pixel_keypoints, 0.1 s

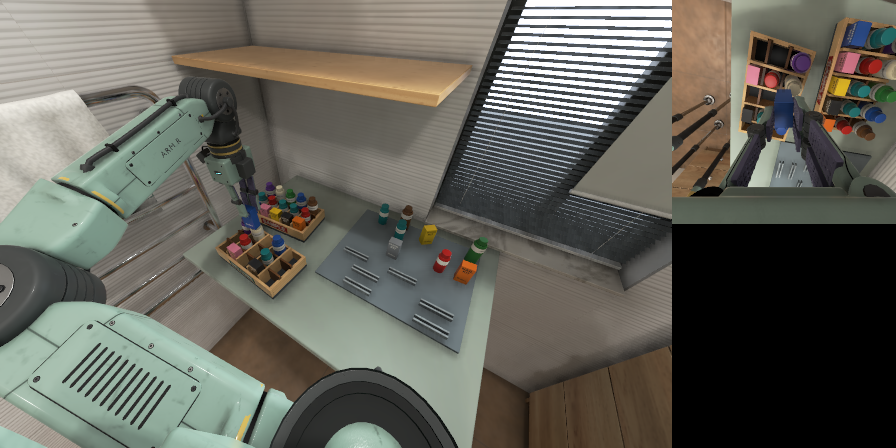R -227 -44 570, 0 72 69, 36 -64 68, 22. Base. Camera 546, 0 -72 -69

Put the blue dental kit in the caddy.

R373413489385483497397471485 B500500500
